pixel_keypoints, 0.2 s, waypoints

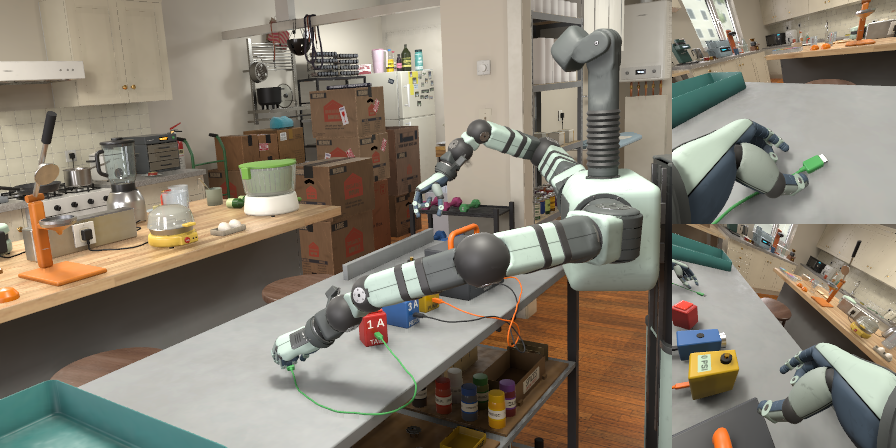R 256 -30 1782, 2 99 -17, -99 5 16, 29, tips 13 11 105, 13 68 105, 5 37 63, -9 34 55. L -94 281 1346, -8 63 77, 98 -10 18, 23, tips 12 -14 105, 13 -64 105, 5 -36 62, -8 -34 55. Base. Camera 573, -7 -98 -20

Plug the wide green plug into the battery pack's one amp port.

R589419500601481500580483501t500499500i500501500m500500500r500500500 L454658513461700512445703513t500496500i500504500m500500500r500500501 B500500500
